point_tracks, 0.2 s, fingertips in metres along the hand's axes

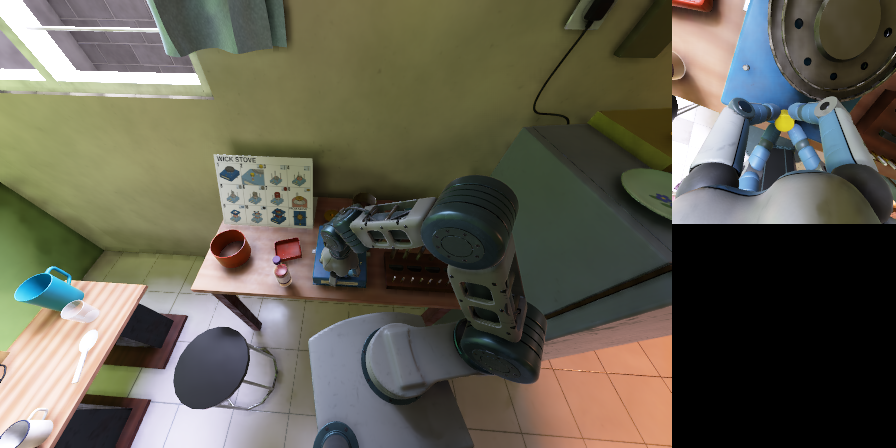R 12 155 763, 1 53 85, 93 32 -20, 21, tips 0 -20 158, 21 0 157, 0 21 156, -19 0 157. Base. Head -11 52. Camera 774, 0 -61 -79
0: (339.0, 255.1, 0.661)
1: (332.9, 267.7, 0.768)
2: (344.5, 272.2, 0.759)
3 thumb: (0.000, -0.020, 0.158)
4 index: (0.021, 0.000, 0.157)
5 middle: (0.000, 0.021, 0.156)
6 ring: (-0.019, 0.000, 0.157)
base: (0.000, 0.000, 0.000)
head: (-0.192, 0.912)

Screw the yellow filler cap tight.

0: (338.6, 255.3, 0.662)
1: (334.8, 268.6, 0.767)
2: (342.0, 271.5, 0.761)
3 thumb: (0.000, -0.011, 0.154)
4 index: (0.010, -0.001, 0.153)
5 middle: (0.000, 0.010, 0.151)
6 ring: (-0.009, -0.001, 0.152)
head: (-0.190, 0.912)
